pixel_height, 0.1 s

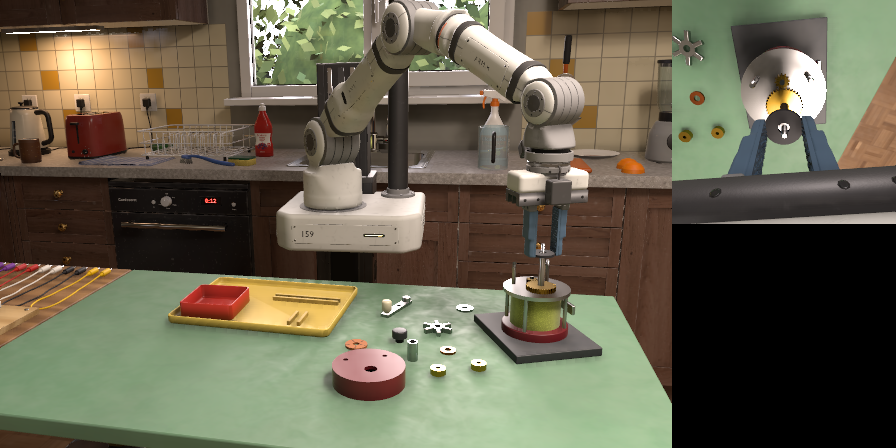R 316 280 947, 0 100 0, 99 0 17, 32. Base. Camera 438, -1 24 97, 100 2 0

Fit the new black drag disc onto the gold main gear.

R542253147500500500468 B500500500
